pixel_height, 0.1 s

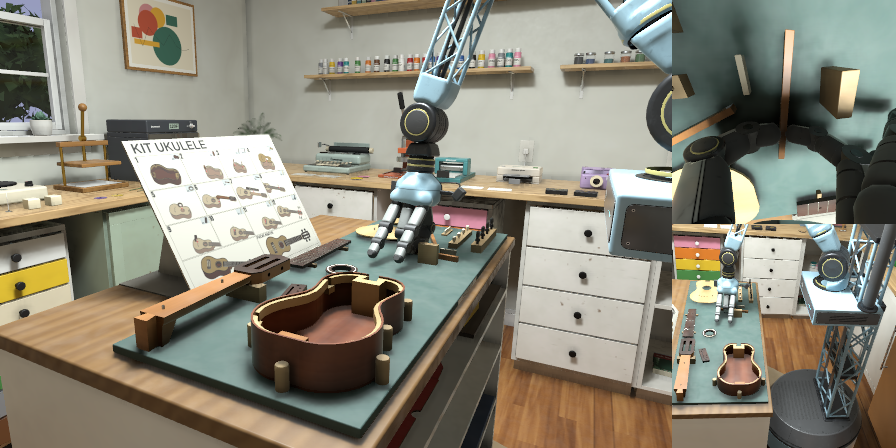R 172 287 1003, -6 100 -7, -58 -9 -81, 5, tips 0 -16 158, 30 124 157, 0 12 161, -30 123 158. Base. Camera 307, 0 22 98, 100 -1 0

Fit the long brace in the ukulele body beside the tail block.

R412251019500500500495t500503497i500493506m500493495r500491507
